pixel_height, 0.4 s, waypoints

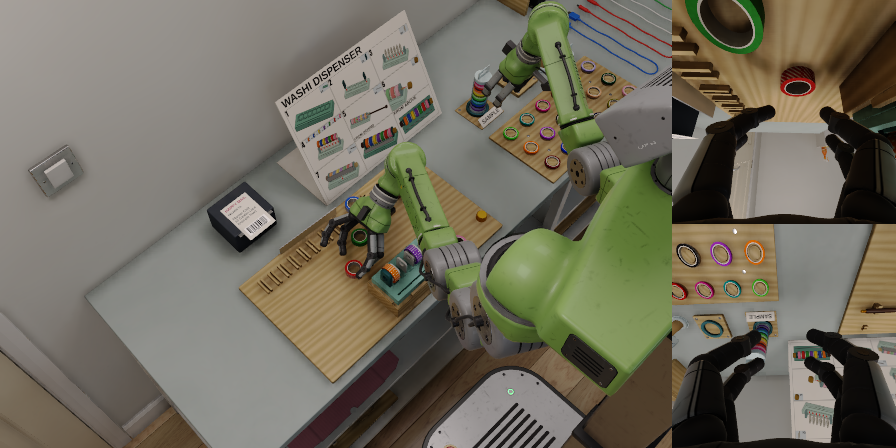R 333 1255 1156, -19 96 20, -74 0 -68, 50, tips 18 -33 147, 18 33 147, -18 33 147, -18 -33 147. L -43 1387 795, -53 68 -50, 69 0 -73, 49, tips 18 47 147, 18 -18 147, -18 -53 147, -18 60 147. Base. Camera 1462, -4 84 54, 100 5 0

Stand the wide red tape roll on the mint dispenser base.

R502089207500500500501t500500500i500500500m500501500r500499500 L345258062500500500499t500500500i500501500m500501500r500500500 B500500500
